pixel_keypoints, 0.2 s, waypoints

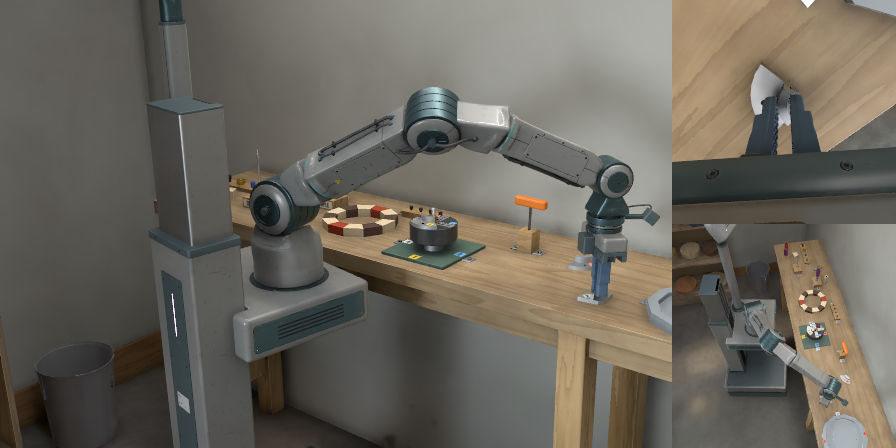R 509 124 1728, 2 95 32, 12 32 -94, 10. Base. Camera 720, -4 -95 -32

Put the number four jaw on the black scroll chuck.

R765500498758585495763590501 B500500500
